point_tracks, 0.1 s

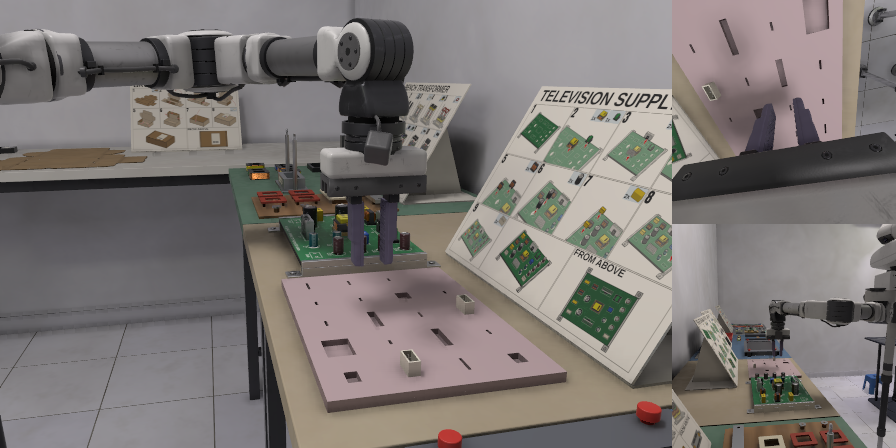R 42 34 653, 0 97 25, -98 6 -21, 23. Base. Camera 279, 0 -97 -25
0: (372.2, 148.6, 0.623)
1: (388.7, 251.0, 0.658)
2: (352.7, 253.6, 0.648)
base: (0.000, 0.000, 0.000)

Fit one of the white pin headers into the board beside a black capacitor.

0: (389.1, 157.3, 0.563)
1: (406.6, 269.5, 0.597)
2: (367.2, 272.8, 0.588)
